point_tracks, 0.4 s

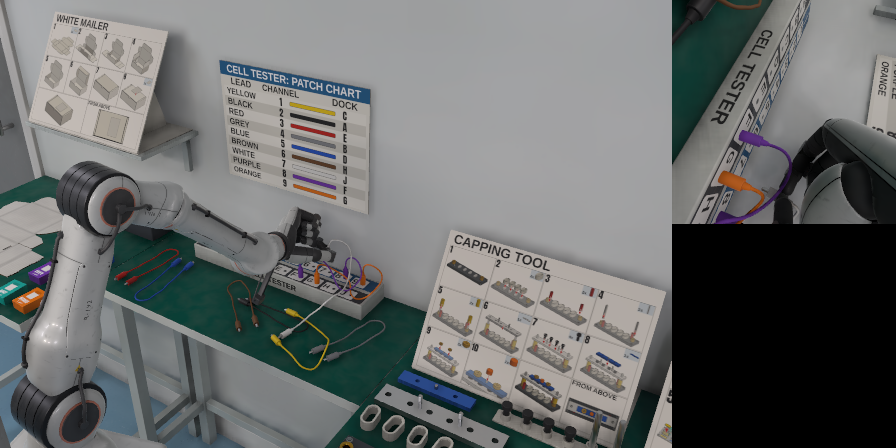R -12 60 1672, 85 15 51, -40 -45 80, 0, tips 24 52 154, 26 79 156, 9 64 89, -14 61 80, -31 59 72. Base. Camera 983, -1 -87 -49
0: (286.0, 240.9, 1.611)
1: (331.6, 249.8, 1.664)
2: (328.3, 245.9, 1.680)
3: (0.024, 0.052, 0.154)
4: (0.026, 0.079, 0.156)
5: (0.009, 0.064, 0.089)
6: (-0.014, 0.061, 0.080)
7: (-0.031, 0.059, 0.072)
base: (0.000, 0.000, 0.000)

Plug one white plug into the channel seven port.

0: (286.9, 244.0, 1.616)
1: (332.1, 253.3, 1.670)
2: (328.8, 249.3, 1.686)
3: (0.026, 0.062, 0.149)
4: (0.028, 0.069, 0.151)
5: (0.009, 0.064, 0.088)
6: (-0.014, 0.061, 0.079)
7: (-0.030, 0.059, 0.073)
